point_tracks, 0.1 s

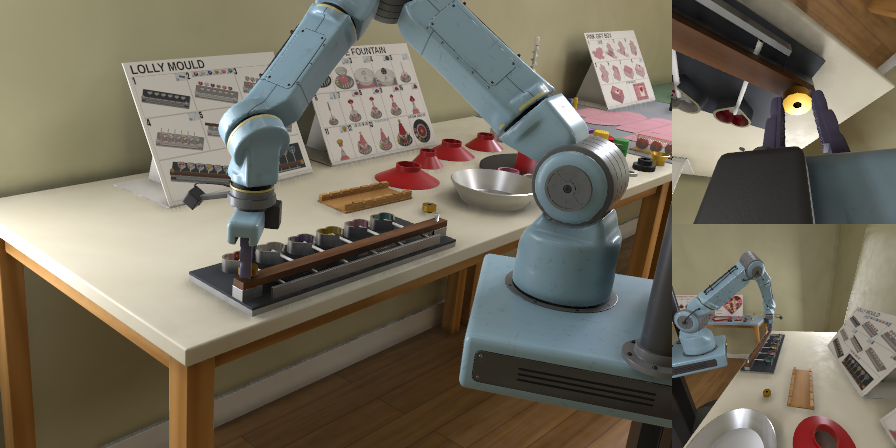R -129 55 1164, -7 94 34, -6 33 -94, 27. Base. Camera 1303, 7 -94 -34
0: (251.4, 182.9, 1.123)
1: (251.1, 253.9, 1.186)
2: (245.9, 265.9, 1.142)
base: (0.000, 0.000, 0.000)

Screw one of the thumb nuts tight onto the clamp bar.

0: (254.3, 183.5, 1.122)
1: (258.0, 256.1, 1.180)
2: (244.3, 265.1, 1.144)
